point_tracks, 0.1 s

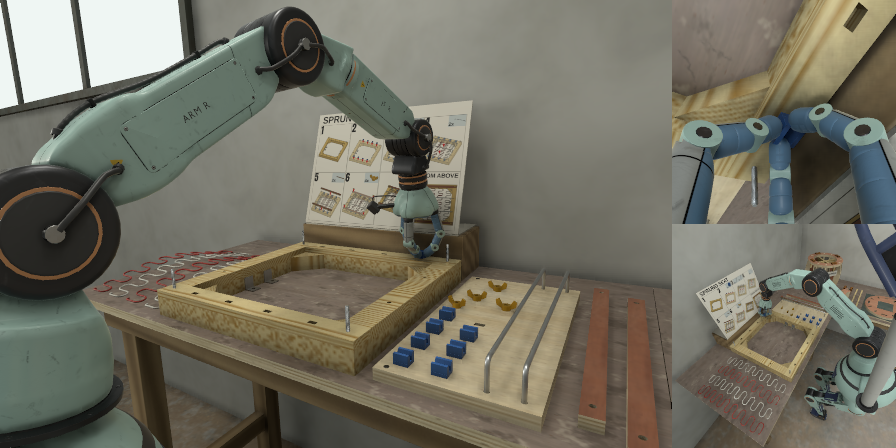R 185 61 928, 15 93 32, 55 -35 76, 11, tips 0 -10 142, 15 5 144, -15 4 144. Base. Camera 283, -4 -98 -18
0: (413.8, 198.9, 0.890)
1: (415.8, 253.4, 0.917)
2: (421.4, 247.7, 0.940)
3: (0.000, -0.010, 0.142)
4: (0.015, 0.005, 0.144)
5: (-0.015, 0.004, 0.144)
base: (0.000, 0.000, 0.000)

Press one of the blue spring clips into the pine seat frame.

0: (414.2, 205.5, 0.893)
1: (415.8, 259.9, 0.919)
2: (421.9, 253.8, 0.944)
3: (0.000, 0.005, 0.133)
4: (-0.018, -0.008, 0.121)
5: (0.018, -0.007, 0.121)
